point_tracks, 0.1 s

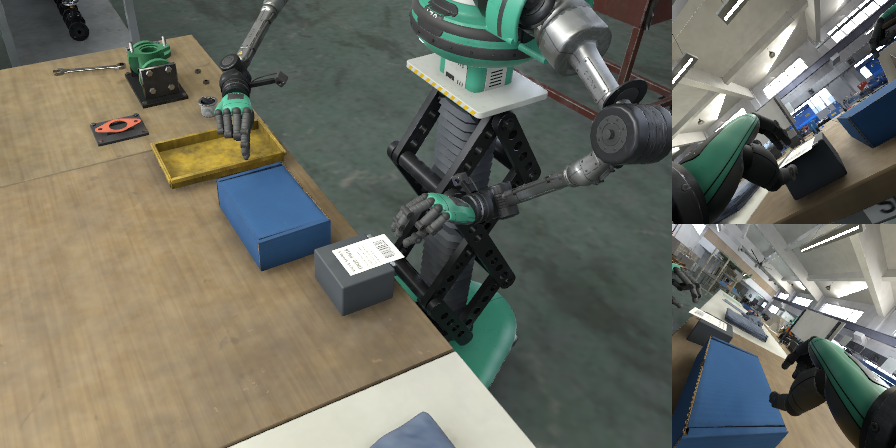R -190 -153 1377, 7 100 -2, 8 -2 -100, 24, tips 15 20 125, 15 75 125, 6 44 74, -10 40 66, -21 39 60. L 130 20 1253, -75 66 3, 48 51 71, 31, tips 15 -24 124, 24 -70 126, 6 -70 125, -10 -40 66, -21 -39 59. Base. Camera 893, 0 -78 -63
0: (240.5, 93.2, 1.379)
1: (244.9, 151.5, 1.399)
2: (243.6, 148.7, 1.354)
3: (0.015, 0.020, 0.125)
4: (0.015, 0.075, 0.125)
5: (0.006, 0.044, 0.074)
6: (-0.010, 0.040, 0.066)
7: (-0.021, 0.039, 0.060)
10: (450.6, 192.4, 1.249)
11: (408.2, 240.3, 1.272)
12: (397.4, 226.9, 1.235)
13: (0.015, -0.024, 0.124)
14: (0.024, -0.070, 0.126)
15: (0.006, -0.070, 0.125)
16: (-0.010, -0.040, 0.066)
17: (-0.021, -0.039, 0.059)
base: (0.000, 0.000, 0.000)

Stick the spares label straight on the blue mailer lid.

0: (240.4, 93.3, 1.378)
1: (244.9, 151.6, 1.399)
2: (243.5, 148.8, 1.354)
3: (0.014, 0.019, 0.124)
10: (447.4, 194.8, 1.248)
11: (404.0, 241.6, 1.267)
12: (395.1, 230.7, 1.237)
13: (0.015, -0.028, 0.124)
14: (0.024, -0.064, 0.126)
15: (0.006, -0.065, 0.125)
16: (-0.010, -0.040, 0.067)
